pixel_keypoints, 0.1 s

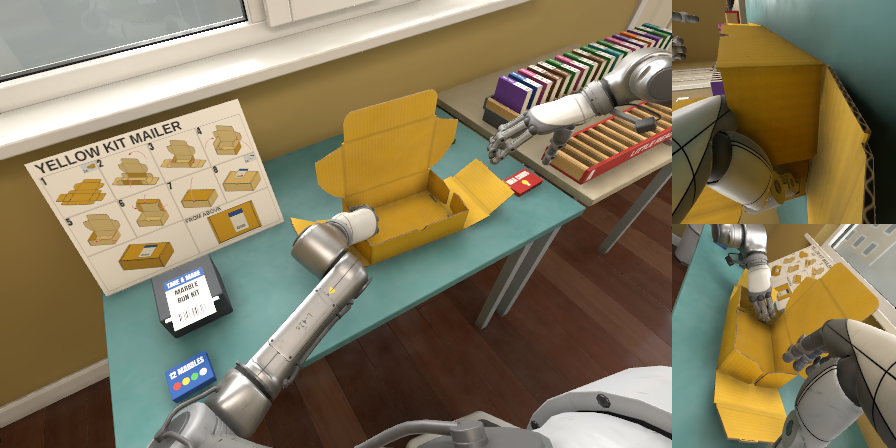R 396 -138 752, -14 58 81, -99 -9 -11, 104, tips 9 -10 133, 25 112 135, 6 112 136, -11 113 131. L 35 -5 835, -20 -18 96, -95 26 -15, 0, tips 17 -41 134, 24 -54 136, 5 -54 135, -11 -53 131. Base. Camera 649, -7 -66 -75

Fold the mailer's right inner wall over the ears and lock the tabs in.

R724335522707408520664399515t502510501i500488501m500488500r500489500 L528515505509501503519496505t501460478i494524488m500508495r500506497 B500500500
